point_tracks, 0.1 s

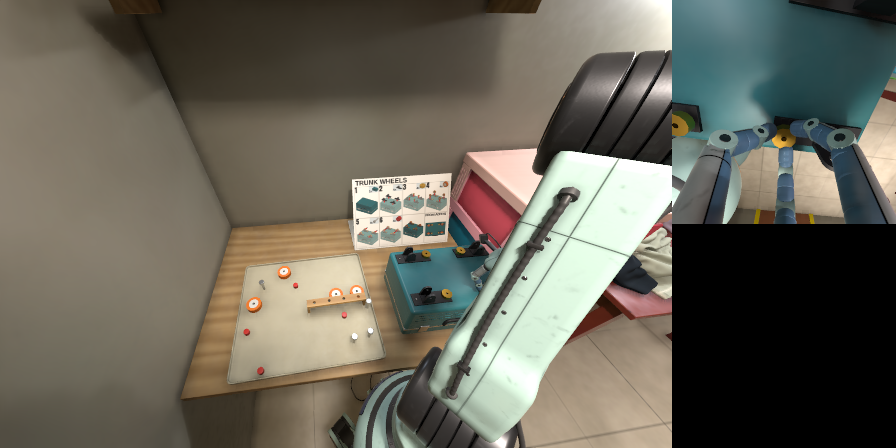R 432 183 638, 0 72 69, 97 18 -18, 21, tips 0 -18 146, 17 7 146, -15 12 146. Base. Camera 756, 0 -72 -69
0: (509.3, 261.5, 0.556)
1: (478.7, 285.4, 0.642)
2: (494.4, 288.7, 0.635)
3: (0.000, -0.018, 0.146)
4: (0.017, 0.007, 0.146)
5: (-0.015, 0.012, 0.146)
base: (0.000, 0.000, 0.000)

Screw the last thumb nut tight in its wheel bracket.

0: (509.8, 262.2, 0.555)
1: (481.9, 285.1, 0.644)
2: (491.9, 290.0, 0.633)
3: (0.000, -0.007, 0.141)
4: (-0.002, 0.006, 0.138)
5: (-0.003, -0.002, 0.139)
